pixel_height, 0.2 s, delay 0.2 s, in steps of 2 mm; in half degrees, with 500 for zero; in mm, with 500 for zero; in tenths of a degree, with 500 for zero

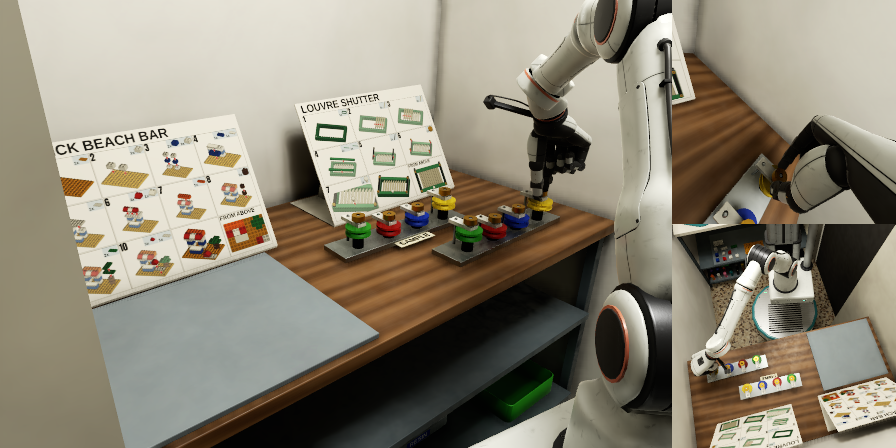R 466 418 1120, 1 100 1, 66 -2 75, 9, tips 20 44 177, 22 86 179, 9 63 98, -14 60 88, -31 57 80. Base. Camera 1330, 0 41 91, 100 1 0

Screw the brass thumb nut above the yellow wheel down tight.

R541187456500500500505t491498500i509503500m500500500r500500500l501500500 B500500500
